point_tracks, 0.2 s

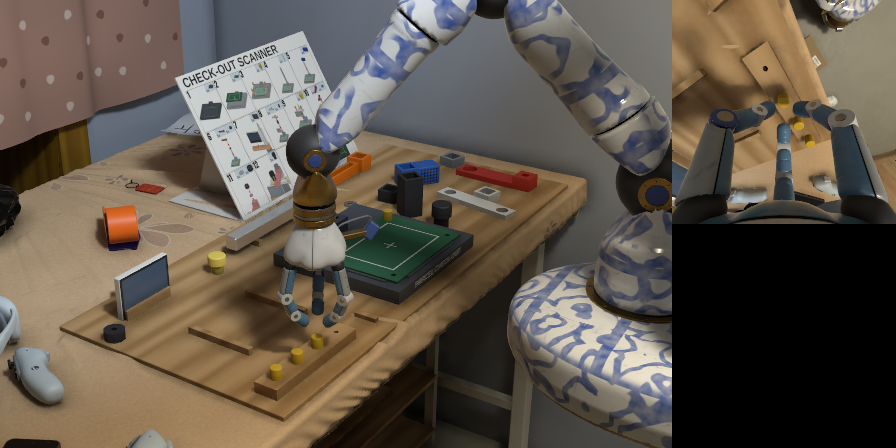R -28 130 1501, 1 91 42, -6 42 -91, 24, tips 0 -20 146, 17 10 146, -17 10 147. Base. Camera 829, -1 -91 -42
0: (314.0, 238.3, 1.450)
1: (316.7, 305.3, 1.520)
2: (314.3, 320.3, 1.481)
3: (0.000, -0.020, 0.146)
4: (0.017, 0.010, 0.146)
5: (-0.017, 0.010, 0.147)
base: (0.000, 0.000, 0.000)

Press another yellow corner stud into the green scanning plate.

0: (314.0, 240.7, 1.452)
1: (316.7, 307.5, 1.522)
2: (314.2, 322.6, 1.482)
3: (0.000, -0.019, 0.147)
5: (-0.017, 0.009, 0.146)
